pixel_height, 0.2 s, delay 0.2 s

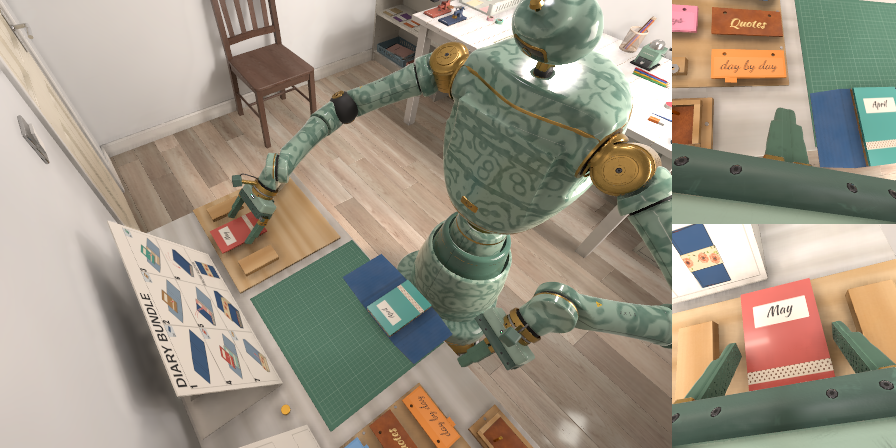R -271 832 642, -56 73 -39, -56 0 83, 103. L 272 780 248, -63 74 -23, -34 0 94, 0. Base. Camera 870, 0 79 62, 100 0 0

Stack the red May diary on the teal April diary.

R240226038500500500480 L465359090500500500500
